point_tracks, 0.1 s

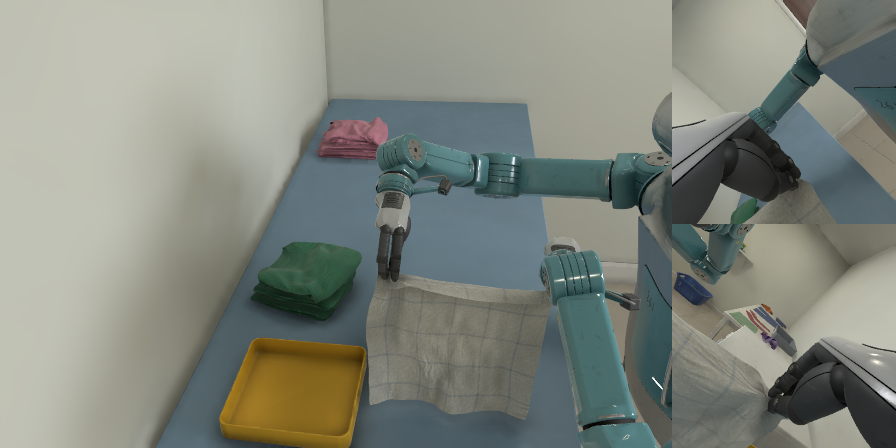R 95 82 1158, -6 99 14, -24 12 -96, 0, tips 14 38 124, 21 50 125, 4 48 125. L 359 100 1109, 10 58 81, -14 81 -57, 0, tips 12 -39 124, 21 -44 123, 8 -49 124. Base. Camera 966, -4 -86 -52
0: (396.0, 201.3, 1.141)
1: (391.7, 270.4, 1.168)
2: (389.7, 272.6, 1.148)
3: (0.014, 0.038, 0.124)
4: (0.021, 0.050, 0.125)
5: (0.004, 0.048, 0.125)
10: (569.0, 243.4, 1.012)
11: (556.1, 290.0, 1.103)
12: (555.5, 279.4, 1.114)
13: (0.012, -0.039, 0.124)
14: (0.021, -0.044, 0.123)
15: (0.008, -0.049, 0.124)
base: (0.000, 0.000, 0.000)

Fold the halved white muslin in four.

0: (396.8, 204.7, 1.170)
1: (392.5, 272.1, 1.196)
2: (390.6, 274.3, 1.177)
3: (0.020, 0.073, 0.107)
4: (0.018, 0.026, 0.113)
5: (0.005, 0.038, 0.118)
10: (565.6, 243.5, 1.043)
11: (554.3, 291.4, 1.131)
12: (553.6, 281.1, 1.143)
13: (0.019, -0.073, 0.107)
14: (0.018, -0.025, 0.112)
15: (0.005, -0.040, 0.120)
